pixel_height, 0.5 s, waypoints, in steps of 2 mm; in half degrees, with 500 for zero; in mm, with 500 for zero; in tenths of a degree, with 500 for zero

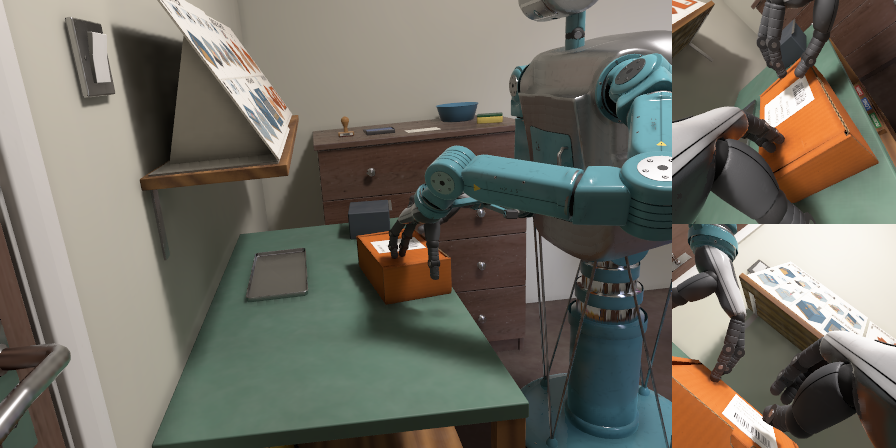R 146 330 1060, -75 61 -25, -58 -79 -19, 12, tips 15 33 124, 21 60 125, 4 61 125. L 118 362 921, -10 99 3, 43 7 -90, 96, tips 15 12 123, 22 -105 124, 4 -105 125. Base. Camera 1205, -3 28 96, 100 9 0

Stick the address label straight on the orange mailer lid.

R412232429500500500499t500501500i500499500m500500500 L415263419500500500500t500500500i500500500m500499501 B500500500
